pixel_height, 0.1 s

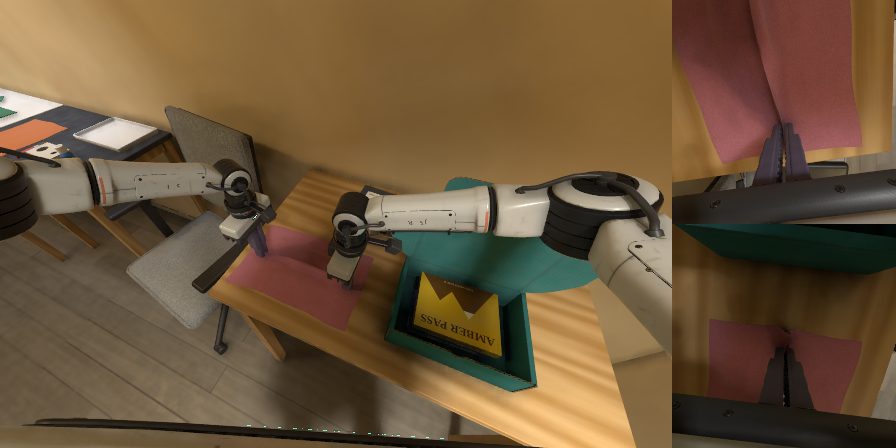R 29 561 290, 0 100 0, -40 0 -92, 3. L -211 561 391, 0 100 0, -40 0 -91, 5. Base. Head 3 49. Camera 574, 0 75 66, 100 0 0

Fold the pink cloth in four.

R347283010500500500503 L261251010500500500500 B500500500
